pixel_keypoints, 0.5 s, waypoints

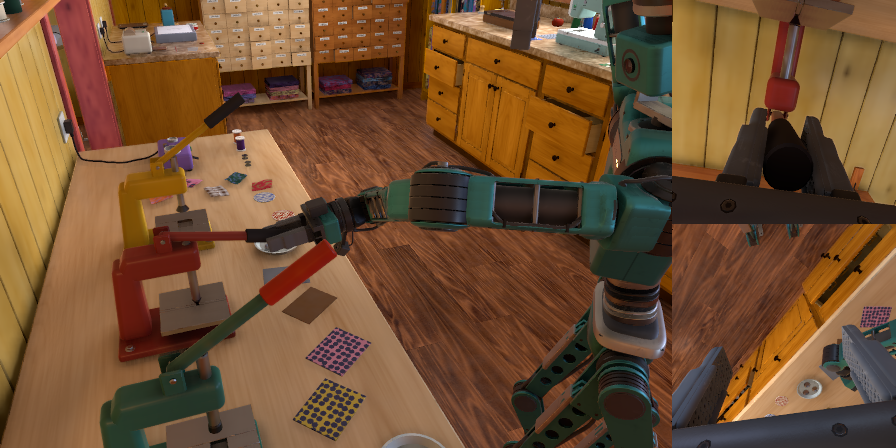R 312 -312 862, 1 86 50, -39 47 -79, 94. L -120 27 982, -94 31 -17, 31 48 -82, 30. Camera 1543, -1 -86 -50

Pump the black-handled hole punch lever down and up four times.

R699117500 L494458476437503499435495474
